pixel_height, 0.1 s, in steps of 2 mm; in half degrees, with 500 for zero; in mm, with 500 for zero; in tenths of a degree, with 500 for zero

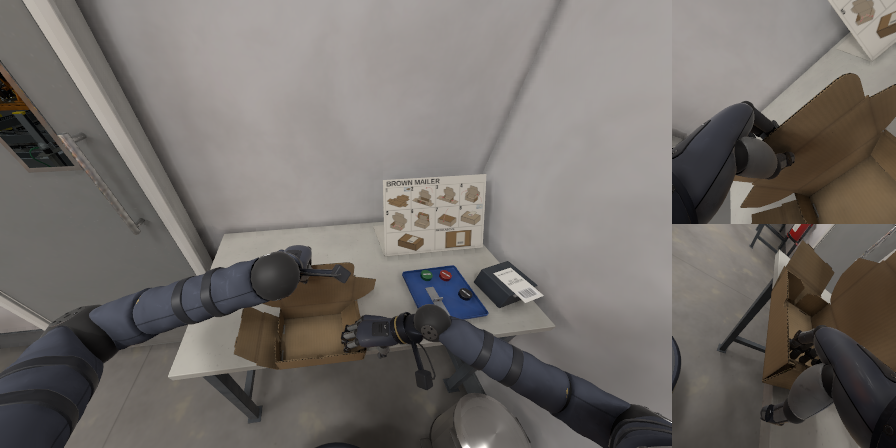R 74 639 245, -12 99 6, -98 -13 16, 75, tips 15 2 125, 21 91 126, 4 92 125, -13 92 121, -27 91 109. L -76 459 347, 0 99 14, -1 14 -99, 0, tips 14 -41 124, 20 -54 125, 4 -53 125, -13 -51 121, -29 -50 109. Base. Camera 1456, 0 64 77, 100 0 0

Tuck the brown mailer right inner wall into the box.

R361342407501484496499t500500500i500500500m500499500r501496500l499503499 L305277496499500500500t500473487i499521489m501505498r501503499l500500500 B500500500
